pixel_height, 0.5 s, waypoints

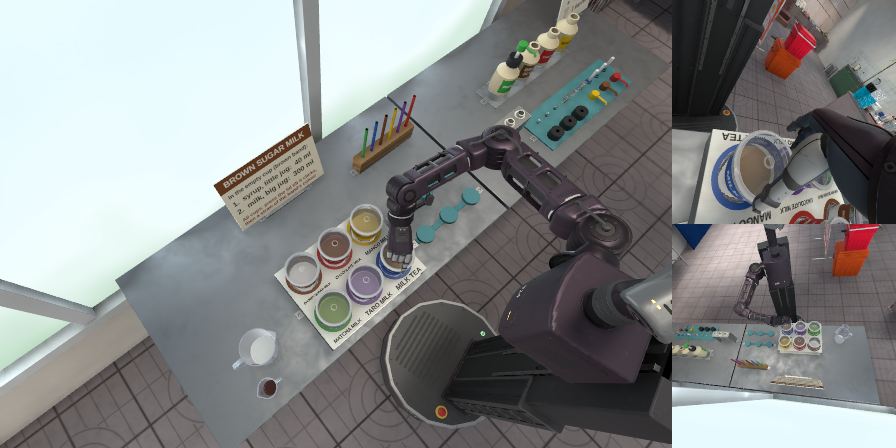R 194 1002 330, -1 100 0, 8 0 -100, 65, tips 13 -12 102, 14 91 103, 4 40 72, -9 38 75, -19 40 77. Base. Camera 1186, 2 93 38, 100 -2 0

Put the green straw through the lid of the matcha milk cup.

R398246186500508500477t500516502i499487503m500497490r501496481l501493473 B500500500
